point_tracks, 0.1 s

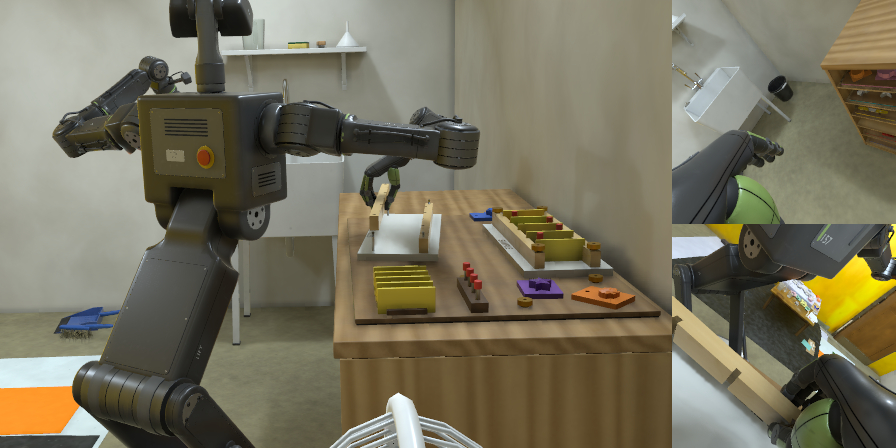R 108 -46 1875, -1 98 21, -100 -1 -1, 14, tips 15 34 123, 19 63 125, 4 62 124, -13 60 121, -28 61 109. L -436 -259 2277, 3 98 21, -51 19 -84, 96, tips 15 12 123, 21 -106 124, 4 -106 125, -13 -107 122, -28 -104 102. Base. Camera 445, -3 -98 -21
0: (380.9, 154.7, 1.849)
1: (386.8, 204.1, 1.875)
2: (372.8, 204.0, 1.874)
3: (0.015, 0.034, 0.123)
4: (0.019, 0.063, 0.125)
5: (0.004, 0.062, 0.124)
6: (-0.013, 0.060, 0.121)
7: (-0.028, 0.061, 0.109)
10: (183.8, 93.6, 2.252)
11: (173.0, 136.8, 2.228)
12: (199.4, 133.1, 2.326)
13: (0.015, 0.012, 0.123)
14: (0.021, -0.106, 0.124)
15: (0.004, -0.106, 0.125)
16: (-0.013, -0.107, 0.122)
17: (-0.028, -0.104, 0.102)
base: (0.000, 0.000, 0.000)

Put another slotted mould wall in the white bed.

0: (381.1, 155.6, 1.850)
1: (384.0, 205.0, 1.875)
2: (375.8, 204.9, 1.875)
3: (0.015, 0.062, 0.110)
4: (0.020, 0.042, 0.117)
5: (0.004, 0.054, 0.121)
6: (-0.012, 0.054, 0.119)
7: (-0.027, 0.061, 0.109)
10: (183.7, 93.5, 2.252)
11: (172.9, 136.8, 2.228)
12: (199.3, 133.0, 2.325)
